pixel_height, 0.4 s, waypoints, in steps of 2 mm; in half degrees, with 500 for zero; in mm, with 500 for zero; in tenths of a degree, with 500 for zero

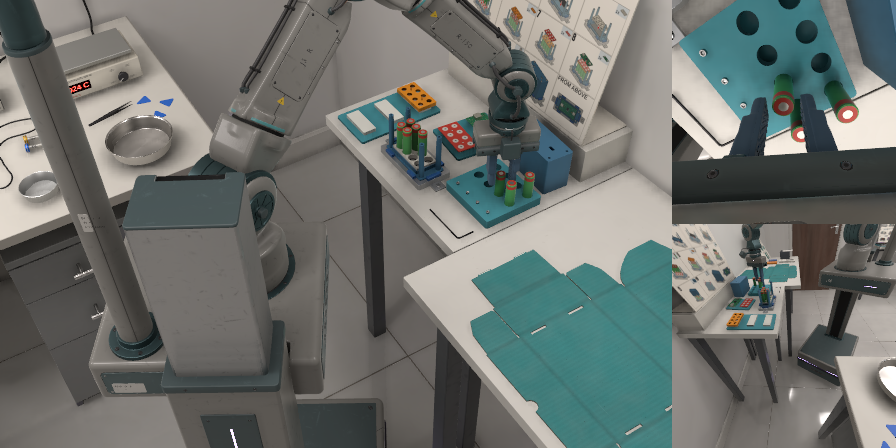R 246 1031 1146, 0 100 0, 100 0 8, 28. Base. Camera 1899, -4 70 71, 100 6 0

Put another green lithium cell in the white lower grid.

R501175434500500499472 B500500500
